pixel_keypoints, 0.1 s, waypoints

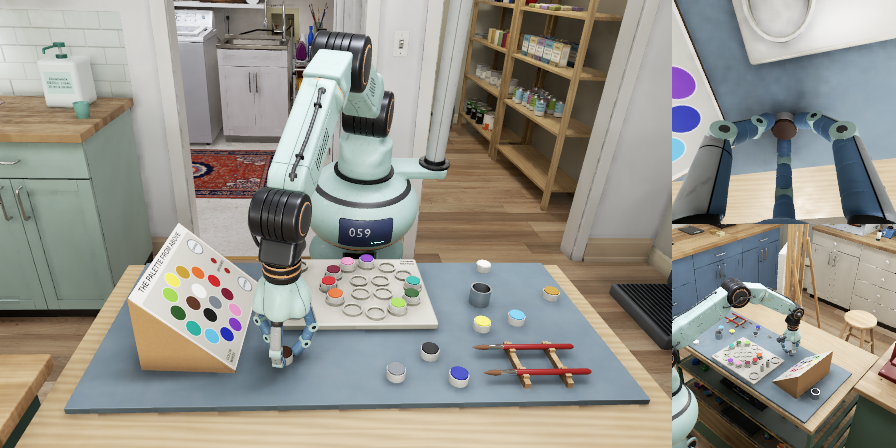R -88 211 810, -3 89 45, 80 30 -53, 26, tips 0 -20 147, 18 11 147, -18 11 147. Base. Camera 591, 3 -89 -45

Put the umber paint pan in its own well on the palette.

R453584507447667502461679512t500514494i483490491m517489491 B501500500
